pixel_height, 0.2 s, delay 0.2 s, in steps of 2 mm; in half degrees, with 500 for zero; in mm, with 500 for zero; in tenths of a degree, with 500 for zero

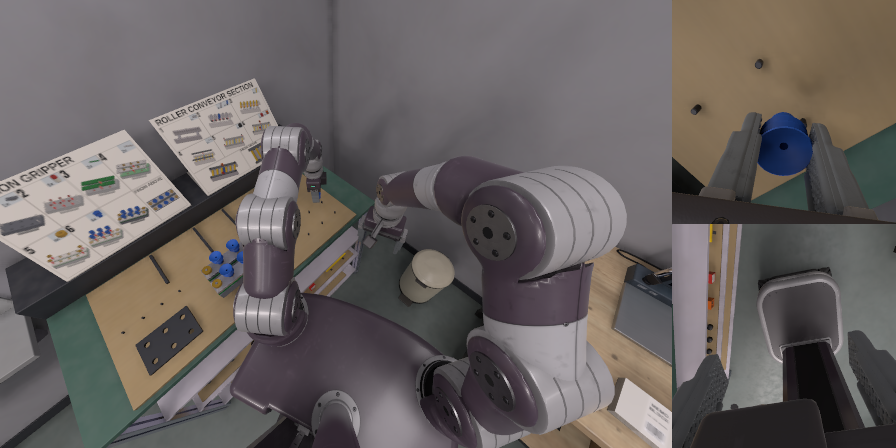R 123 570 316, 0 100 0, 92 0 -38, 94. L -80 693 599, 1 100 0, -1 0 100, 35. Base. Camera 1632, 0 83 55, 100 0 0

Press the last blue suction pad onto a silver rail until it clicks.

R377241531500500500500 L300202490499500500490 B500500500
